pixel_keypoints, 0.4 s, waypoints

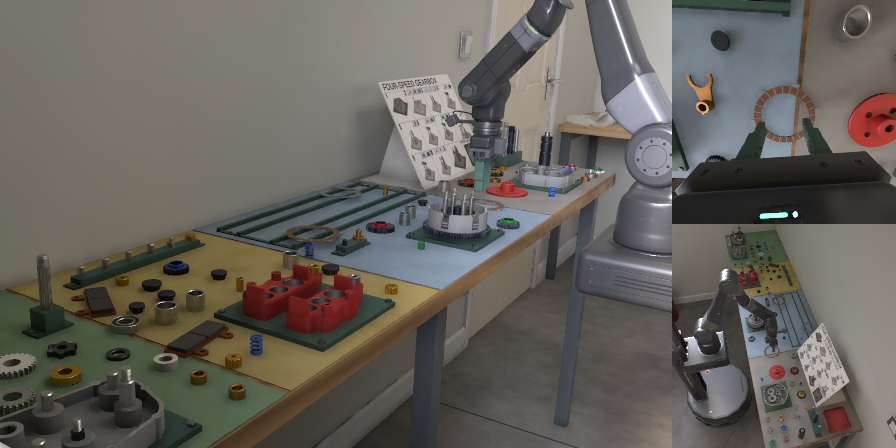R 347 -94 1759, -3 96 27, 42 -23 88, 52. Base. Camera 1283, 3 -96 -27

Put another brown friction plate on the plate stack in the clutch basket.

R648376502640455502647445502 B500500500
